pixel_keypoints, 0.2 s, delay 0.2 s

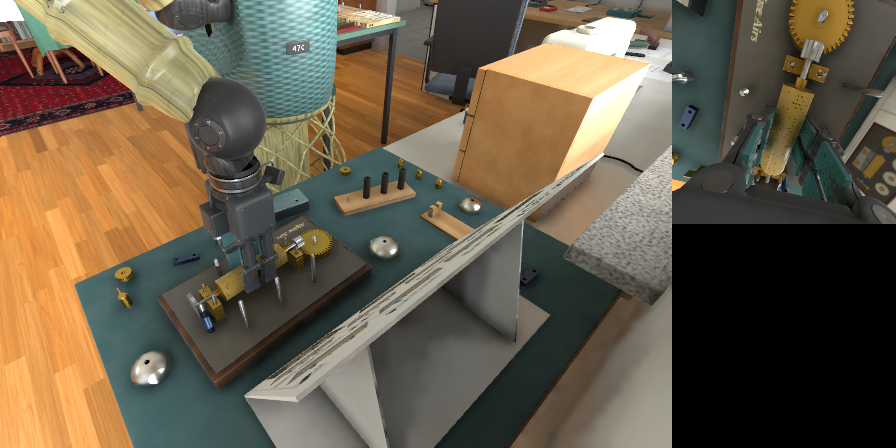R -127 65 542, -2 78 62, 68 47 -57, 32. Base. Camera 470, -1 -76 -65

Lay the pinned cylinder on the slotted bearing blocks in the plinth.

R409467510408553500424577509
